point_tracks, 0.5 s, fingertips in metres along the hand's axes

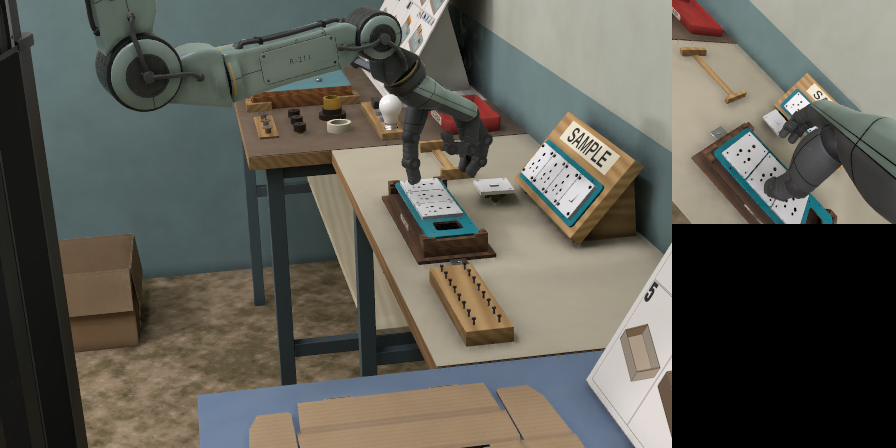R 166 -87 1724, 4 93 36, 92 -17 35, 75, tips 19 9 149, 31 103 150, 8 104 150, -14 49 79. Base. Camera 619, -4 -93 -36
0: (440.3, 92.7, 1.681)
1: (413.6, 172.0, 1.708)
2: (467.1, 162.6, 1.741)
3 thumb: (0.019, 0.009, 0.149)
4 index: (0.031, 0.103, 0.150)
5 middle: (0.008, 0.104, 0.150)
6 ring: (-0.014, 0.049, 0.079)
base: (0.000, 0.000, 0.000)

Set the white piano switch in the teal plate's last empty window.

0: (466.7, 83.0, 1.709)
1: (452.9, 164.9, 1.714)
2: (479.5, 149.0, 1.788)
5 middle: (0.008, 0.103, 0.150)
6 ring: (-0.014, 0.049, 0.080)
